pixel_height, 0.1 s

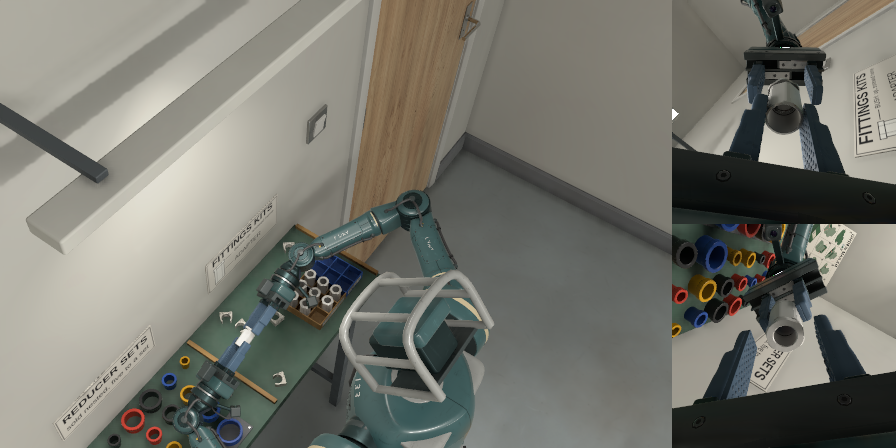R -78 1549 890, -52 34 -78, 36 -74 -56, 52. L -104 1564 851, 53 -33 78, -52 60 61, 29. Base. Camera 1764, 6 78 62, 100 -8 0

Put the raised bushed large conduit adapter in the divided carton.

R252326215528482542500 L240344200471518458490 B500500500
